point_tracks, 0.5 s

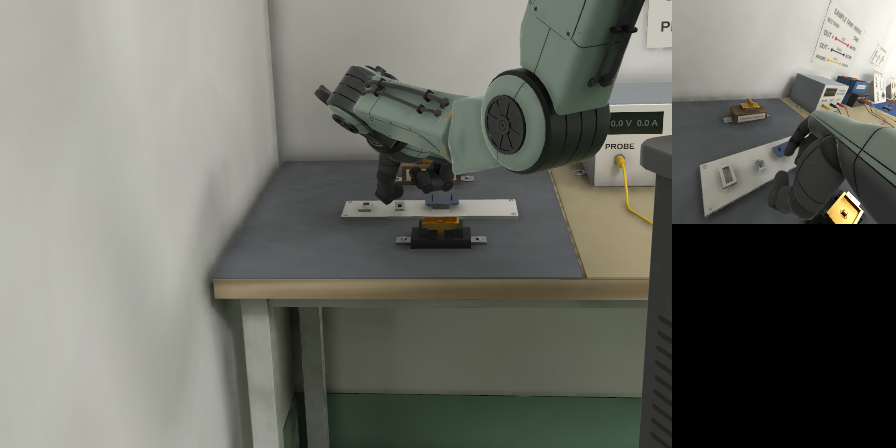R 112 -46 1448, -5 73 68, 83 -35 44, 15, tips 22 33 129, 23 80 130, 8 52 90, -13 48 80. Camera 1300, -5 -94 -33
0: (417.9, 129.3, 1.366)
1: (400.0, 196.4, 1.441)
2: (418.3, 188.7, 1.456)
3: (0.022, 0.033, 0.129)
4: (0.023, 0.080, 0.130)
5: (0.008, 0.052, 0.090)
6: (-0.013, 0.048, 0.080)

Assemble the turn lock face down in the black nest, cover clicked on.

0: (402.7, 137.6, 1.388)
1: (388.9, 194.2, 1.479)
2: (410.7, 189.3, 1.484)
3: (0.022, 0.032, 0.129)
